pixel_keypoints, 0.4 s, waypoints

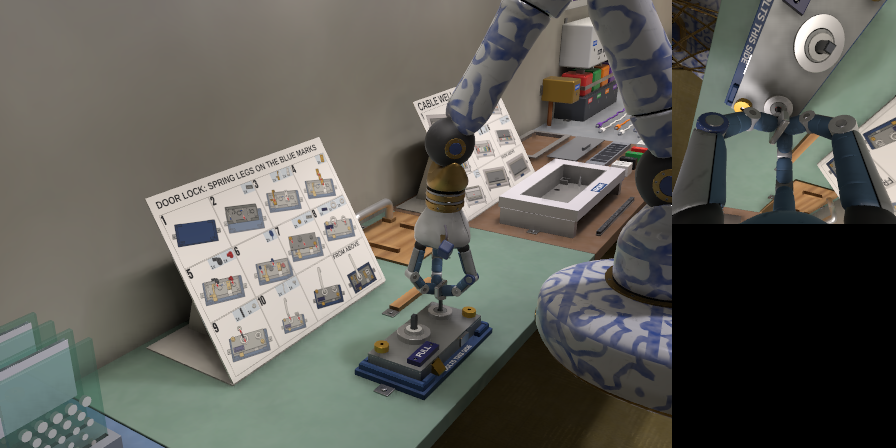R 164 110 1176, -2 92 38, -82 -24 52, 5, tips 0 -16 133, 7 4 133, -7 5 133. Base. Camera 1426, -2 -93 -36

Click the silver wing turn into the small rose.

R605509504604612506593607503t500504498i493496495m505496495 B500500500
